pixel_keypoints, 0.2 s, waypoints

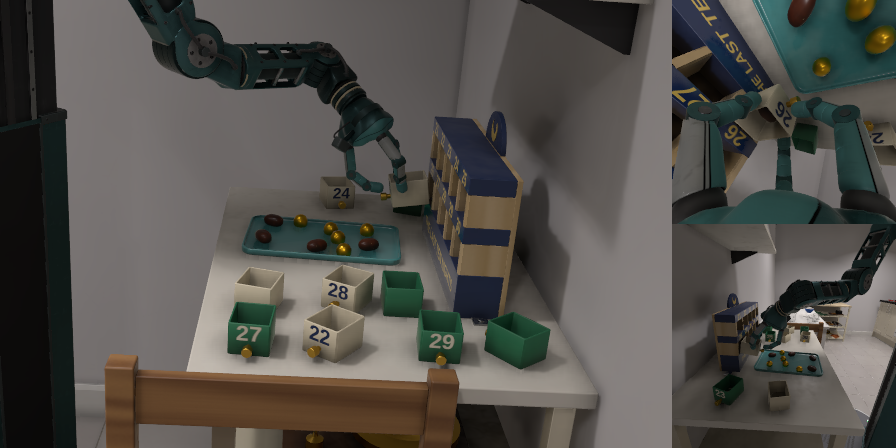R 93 -73 1596, 39 86 33, -48 -12 87, 47, tips 0 -39 152, 16 9 147, -33 19 152. Base. Camera 583, 7 -93 -35

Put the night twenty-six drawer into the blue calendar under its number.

R529351501562443505546439497t500515496i500500500m518490495 B500500500
